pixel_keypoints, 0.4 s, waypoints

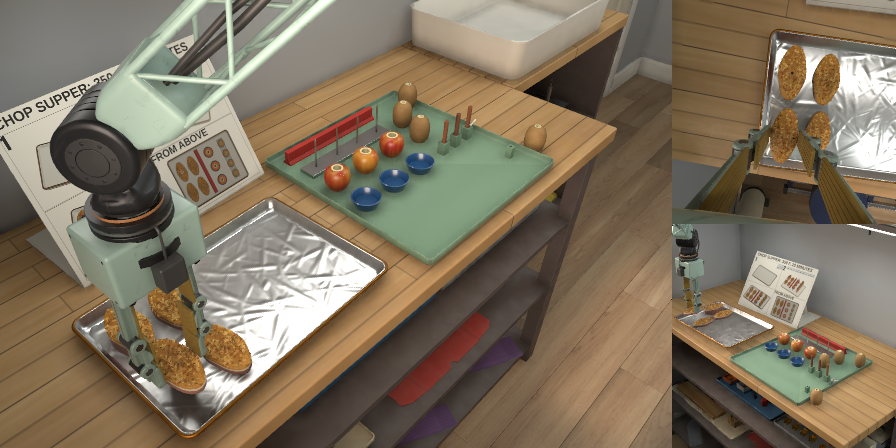R -217 173 805, 1 76 65, 67 -49 56, 54. Camera 728, -1 -76 -65

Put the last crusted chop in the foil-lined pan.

R325623525321735525362688521
